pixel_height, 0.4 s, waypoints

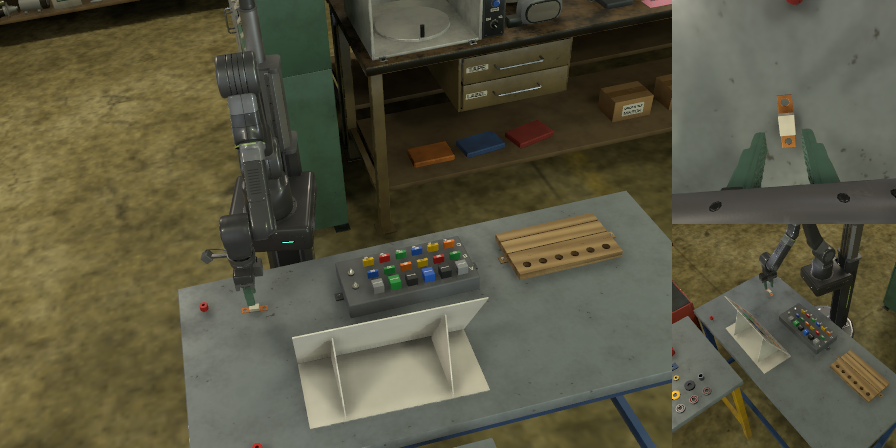R -350 1348 1344, 0 100 0, -6 0 100, 34. Base. Camera 1406, -6 64 76, 100 9 0

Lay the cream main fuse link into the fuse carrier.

R253305015500499500500 B500500500
